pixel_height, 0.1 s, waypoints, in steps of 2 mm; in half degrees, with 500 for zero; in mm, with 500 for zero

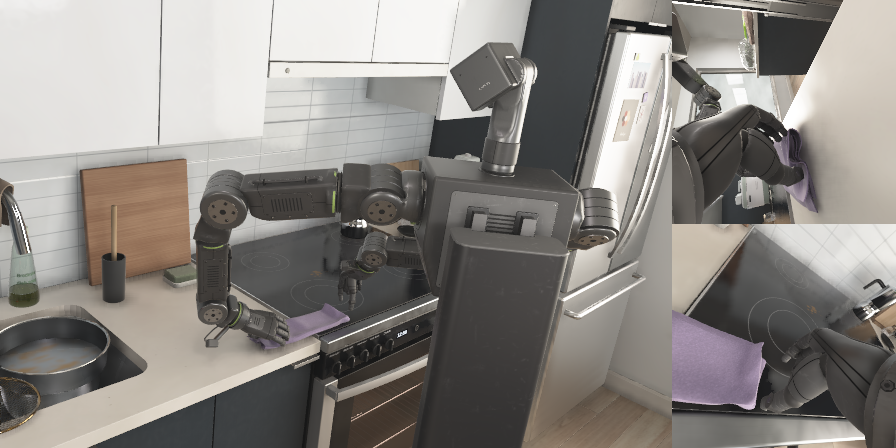R 113 781 1611, -4 99 -11, -38 9 92, 37, tips 13 4 105, 13 69 105, 5 36 62, -8 34 55, -18 33 50. L -69 815 1427, 25 69 68, -96 8 27, 47, tips 12 -10 104, 17 -69 105, 3 -69 106, -11 -69 102, -23 -70 92. Camera 1739, 4 33 94, 99 -11 0

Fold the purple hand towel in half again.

R343301479498503503489t500507499i500488500m500500501r500500500l500499500 L270339461499500499502t507503500i500500500m500500500r500500499l500500500
